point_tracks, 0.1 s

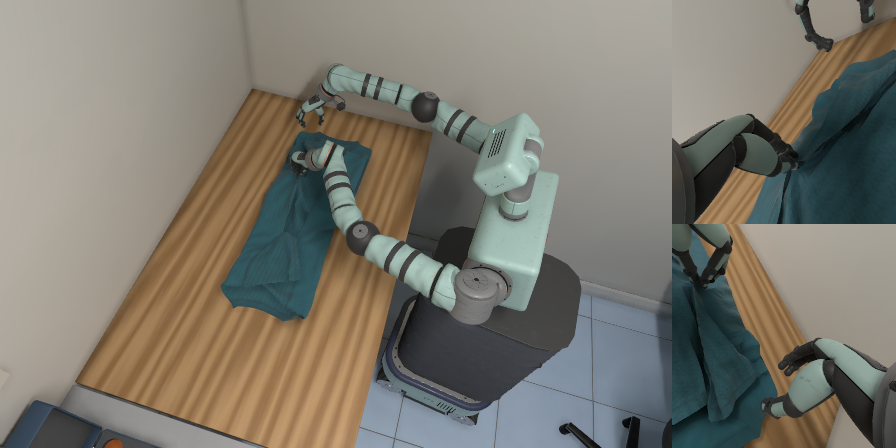R -82 -345 1588, 2 55 84, -100 8 -3, 43, tips 12 12 105, 18 67 105, 4 67 105. L -120 -172 1507, -17 49 86, 83 54 -14, 0, tips 13 -32 105, 19 -41 105, 6 -41 107. Base. Camera 2061, 5 -55 -83
0: (308.7, 95.0, 1.487)
1: (320.2, 121.6, 1.588)
2: (301.8, 122.9, 1.587)
3: (0.012, 0.012, 0.105)
4: (0.018, 0.067, 0.105)
5: (0.004, 0.067, 0.105)
10: (302.1, 147.0, 1.404)
11: (300.6, 171.8, 1.505)
12: (295.5, 168.6, 1.508)
13: (0.013, -0.032, 0.105)
14: (0.019, -0.041, 0.105)
15: (0.006, -0.041, 0.107)
base: (0.000, 0.000, 0.000)

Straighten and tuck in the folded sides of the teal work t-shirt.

0: (306.9, 97.0, 1.482)
1: (318.5, 123.5, 1.583)
2: (300.2, 124.9, 1.581)
3: (0.013, 0.012, 0.104)
13: (0.015, -0.056, 0.096)
14: (0.016, -0.026, 0.098)
15: (0.004, -0.031, 0.102)
base: (0.000, 0.000, -0.001)
